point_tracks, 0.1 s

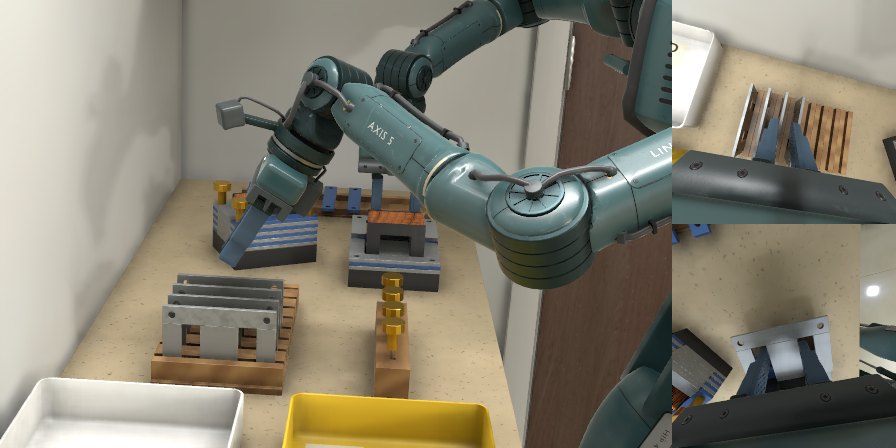R 83 -6 1581, -5 94 33, 100 5 -2, 40. L -112 27 1218, -54 79 29, 3 -32 95, 17. Base. Camera 553, 5 -95 -32
0: (399.1, 136.6, 1.541)
1: (372.6, 217.7, 1.581)
2: (414.8, 220.0, 1.580)
10: (290.7, 159.0, 1.184)
11: (234.6, 242.3, 1.236)
12: (230.6, 253.9, 1.201)
base: (0.000, 0.000, 0.000)

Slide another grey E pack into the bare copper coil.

0: (399.5, 139.0, 1.527)
1: (377.0, 221.0, 1.567)
2: (410.8, 222.9, 1.566)
10: (291.2, 159.3, 1.184)
11: (234.9, 242.5, 1.236)
12: (231.0, 254.2, 1.201)
